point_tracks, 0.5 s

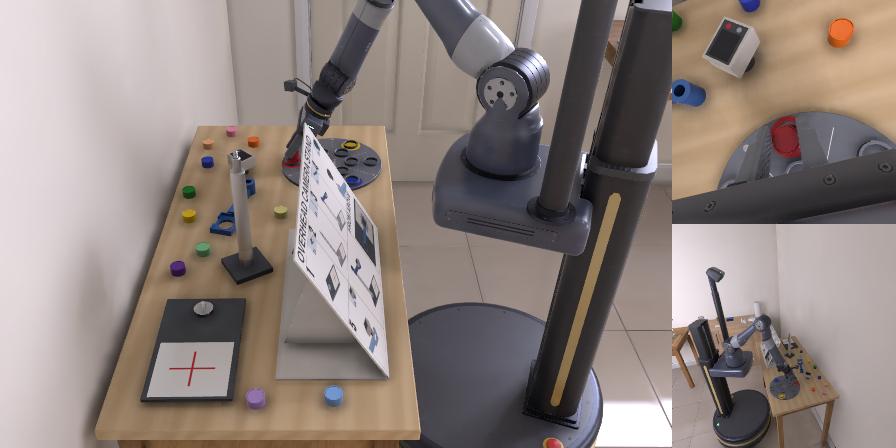R -111 -185 1673, -52 68 52, 3 -59 81, 28. Base. Camera 898, 0 -80 -60
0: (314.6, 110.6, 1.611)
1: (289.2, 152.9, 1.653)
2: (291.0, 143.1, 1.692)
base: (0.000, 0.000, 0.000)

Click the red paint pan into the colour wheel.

0: (314.3, 120.9, 1.628)
1: (289.6, 159.4, 1.682)
2: (290.3, 155.3, 1.698)
